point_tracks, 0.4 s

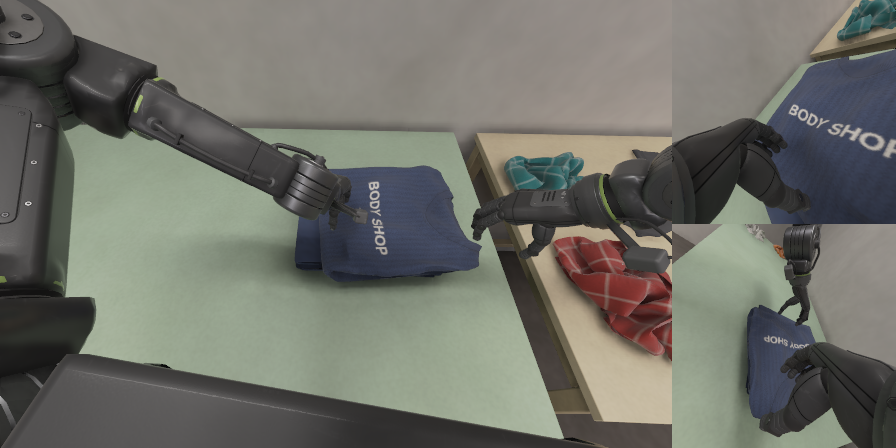R 261 30 419, 4 60 80, -83 -43 36, 57, tips 12 5 105, 18 74 105, 3 75 105, -10 73 102, -23 74 92. L 6 -28 549, 3 54 84, -31 80 -51, 61, tips 13 -2 105, 18 -74 105, 4 -77 105, -10 -77 102, -23 -78 90. Base. Head 9 54. Camera 1350, 0 -58 -81
0: (546.1, 188.4, 0.323)
1: (527.2, 253.4, 0.405)
2: (475.9, 231.2, 0.433)
3: (0.012, 0.005, 0.105)
4: (0.018, 0.074, 0.105)
5: (0.003, 0.075, 0.105)
6: (-0.010, 0.073, 0.102)
7: (-0.023, 0.074, 0.092)
10: (336.8, 167.9, 0.448)
11: (331.8, 225.5, 0.528)
12: (343.9, 194.8, 0.570)
13: (0.013, -0.002, 0.105)
14: (0.018, -0.074, 0.105)
15: (0.004, -0.077, 0.105)
16: (-0.010, -0.077, 0.102)
17: (-0.023, -0.078, 0.090)
base: (0.000, 0.000, 0.000)
head: (0.150, 0.948)

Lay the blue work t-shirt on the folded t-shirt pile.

0: (506.6, 186.6, 0.332)
1: (499.2, 248.5, 0.414)
2: (454.2, 233.3, 0.439)
3: (0.013, 0.012, 0.105)
4: (0.018, 0.069, 0.105)
5: (0.003, 0.070, 0.105)
6: (-0.010, 0.071, 0.102)
7: (-0.023, 0.073, 0.092)
10: (324.7, 151.6, 0.454)
11: (322.6, 204.8, 0.545)
12: (340.7, 182.3, 0.570)
13: (0.013, -0.016, 0.104)
14: (0.018, -0.069, 0.106)
15: (0.004, -0.070, 0.105)
16: (-0.010, -0.071, 0.102)
17: (-0.023, -0.072, 0.092)
